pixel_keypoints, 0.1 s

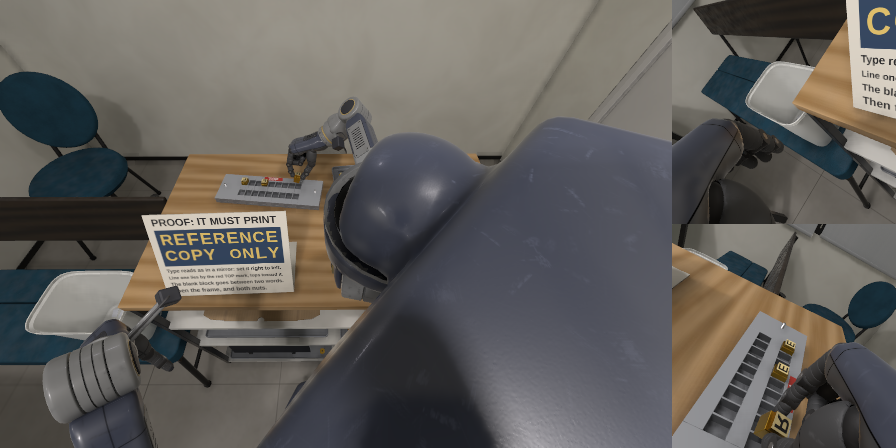R -113 -148 811, -24 71 66, -97 -23 -11, 5, tips 15 33 125, 16 61 126, 7 44 67, -10 41 60, -22 40 55. L -353 230 502, 0 59 81, 88 38 -28, 96, tips 15 12 123, 21 -106 124, 4 -106 125, -13 -107 122, -28 -104 102. Base. Head -62 54. Camera 639, 0 -59 -81

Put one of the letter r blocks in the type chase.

R469374509465429508459427509t501506499i501494498m500500500r500500500l501500500 L263659500331709500288662500 B500500500 E501500
